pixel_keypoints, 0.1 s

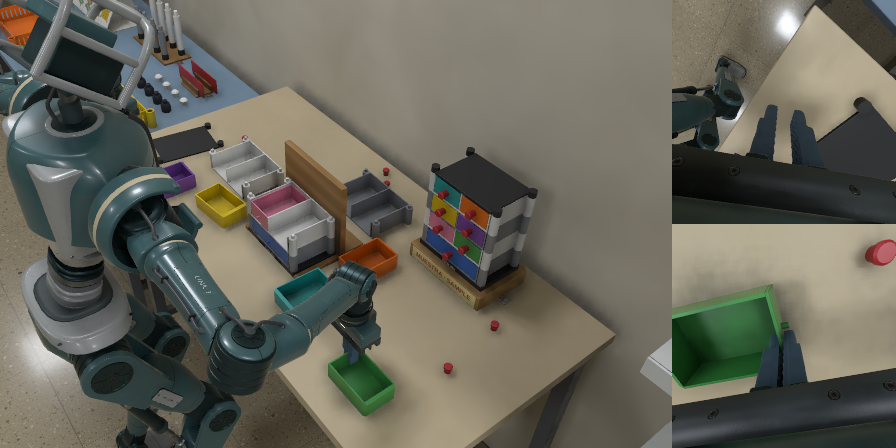R 30 258 1317, -2 75 66, -60 -54 59, 2. L -565 -210 1780, -2 76 65, 52 -55 66, 16. Base. Camera 1088, 2 -75 -66

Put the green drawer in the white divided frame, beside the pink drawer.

R516628494516692496512684493 B500500500
